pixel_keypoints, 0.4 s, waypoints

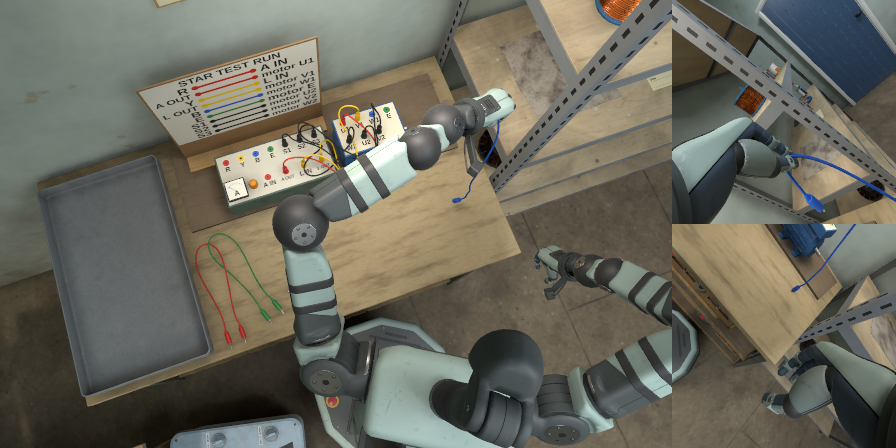R 511 121 1304, 11 53 84, -32 -78 54, 17, tips 12 19 104, 13 60 105, 6 36 62, -8 34 55. L 311 -201 1017, 29 4 96, -79 58 22, 0, tips 12 -36 105, 14 -42 105, 5 -37 52, -8 -37 47. Base. Camera 2268, 0 -24 -97

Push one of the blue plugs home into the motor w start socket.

R716535500707578501701564498t500500500i500500500m500500500r500500500 L659319500654350501664337499t502484494i503515494m500500500r500501501 B500500500
